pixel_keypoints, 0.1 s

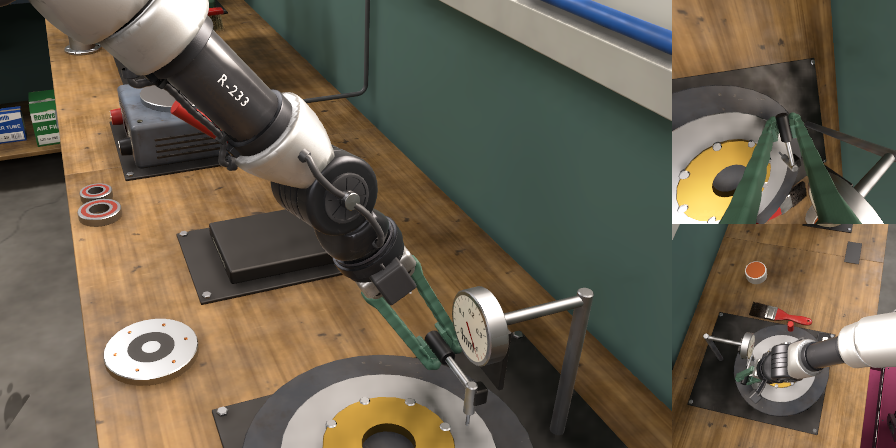R 113 134 813, 48 65 59, 81 -59 0, 13. Camera 1519, 0 -86 -51

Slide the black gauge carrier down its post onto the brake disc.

R555591504594697504609680504
